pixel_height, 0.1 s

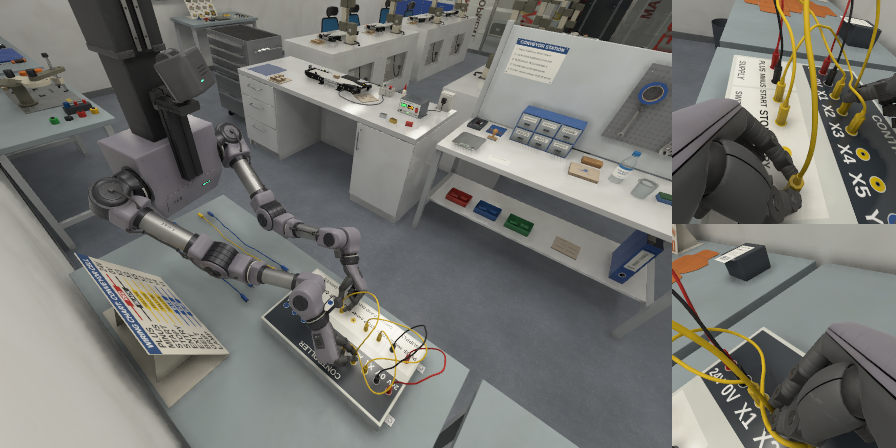R 101 849 360, 72 69 5, -11 19 -98, 0, tips 15 36 126, 21 51 126, 5 45 63, -12 43 56, -28 40 51. L 81 864 531, -45 71 -54, -85 -16 50, 0, tips 14 -36 124, 21 -56 125, 5 -45 63, -12 -42 56, -28 -40 51. Base. Camera 936, 4 68 73, 100 -6 0

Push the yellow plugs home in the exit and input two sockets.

R350356077500500501500t502521493i499483493m500500501r500499501l500500500 L342305062501500501500t505471487i498528485m500500500r500500500l500501501 B500500500
